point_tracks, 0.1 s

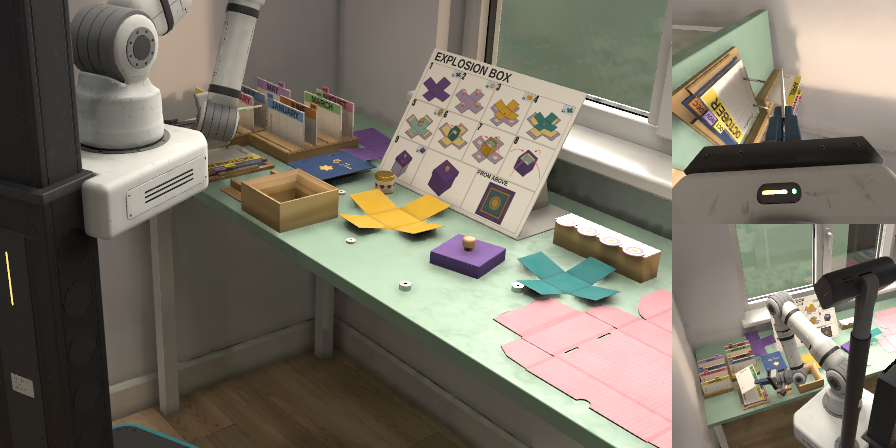R -272 -226 2038, -21 -14 97, -20 -96 -18, 3. Base. Camera 713, 3 -92 -40
0: (212.0, 118.6, 1.922)
1: (208.1, 122.2, 2.041)
2: (205.7, 111.6, 2.036)
base: (0.000, 0.000, 0.000)

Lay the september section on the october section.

0: (207.8, 131.7, 1.929)
1: (205.3, 132.8, 2.047)
2: (203.8, 123.5, 2.043)
